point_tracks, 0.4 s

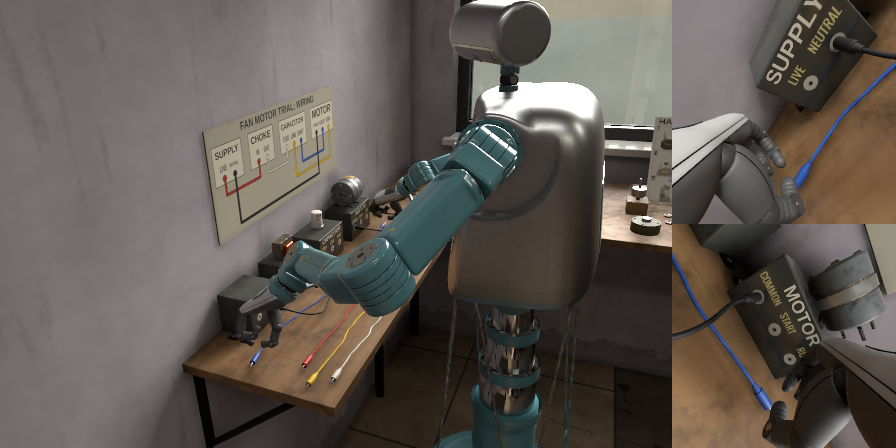R 160 -17 1760, 4 71 70, -94 -21 27, 7, tips 18 31 107, 18 63 108, 7 43 74. L -166 261 1134, -6 100 7, 94 8 -32, 7, tips 18 -31 106, 18 -63 108, 6 -44 74. Base. Camera 699, -5 -92 -38
0: (385.1, 189.8, 1.677)
1: (388.0, 218.6, 1.757)
2: (380.1, 216.9, 1.764)
3: (0.018, 0.031, 0.107)
4: (0.018, 0.063, 0.108)
5: (0.007, 0.043, 0.074)
10: (258.6, 291.2, 1.126)
11: (261.6, 348.7, 1.130)
12: (250.1, 346.7, 1.139)
13: (0.018, -0.031, 0.106)
14: (0.018, -0.063, 0.108)
15: (0.006, -0.044, 0.074)
base: (0.000, 0.000, 0.000)

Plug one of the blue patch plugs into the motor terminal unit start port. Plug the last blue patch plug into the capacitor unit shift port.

0: (384.7, 190.8, 1.677)
1: (387.7, 219.6, 1.757)
2: (379.7, 217.8, 1.764)
3: (0.017, 0.031, 0.106)
4: (0.018, 0.062, 0.108)
5: (0.007, 0.043, 0.075)
10: (257.9, 292.6, 1.128)
11: (261.0, 350.1, 1.132)
12: (249.4, 348.2, 1.140)
13: (0.018, -0.032, 0.106)
15: (0.006, -0.043, 0.074)
